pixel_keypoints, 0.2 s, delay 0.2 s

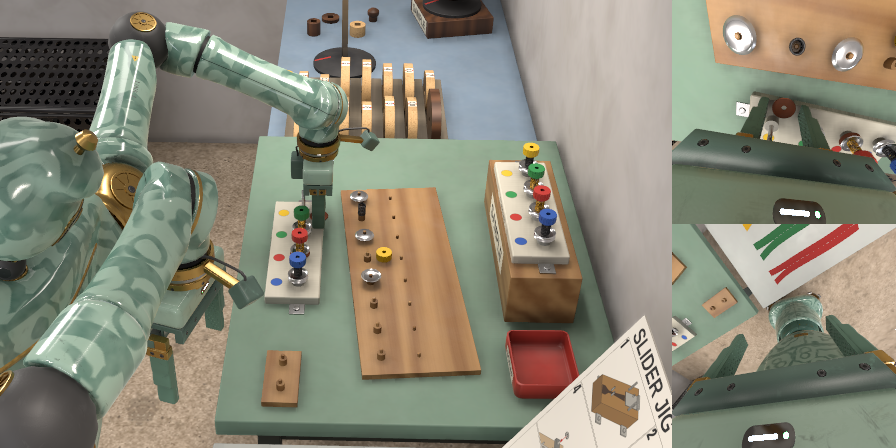R -162 147 1095, -1 79 61, -32 57 -75, 110. L -29 -20 1647, -1 79 61, -1 61 -79, 43. Base. Camera 1014, 1 -79 -61

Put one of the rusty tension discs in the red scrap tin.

R347571500 L482392500482494502483466498 B500500500
